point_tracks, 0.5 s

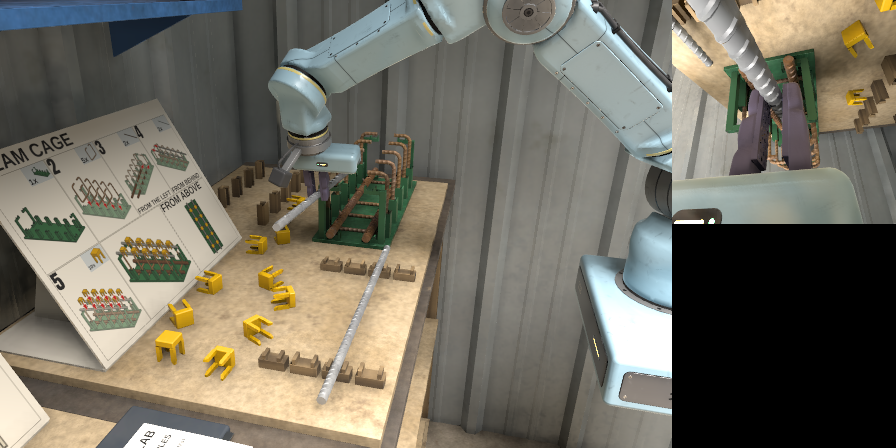R -35 -55 938, 7 78 62, -97 -10 24, 11. Base. Camera 468, 0 -92 -39
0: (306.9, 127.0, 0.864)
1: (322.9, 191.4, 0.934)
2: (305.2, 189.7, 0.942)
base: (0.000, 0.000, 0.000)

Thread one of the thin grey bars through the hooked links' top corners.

0: (321.1, 122.1, 0.933)
1: (332.2, 181.6, 1.006)
2: (321.5, 180.5, 1.011)
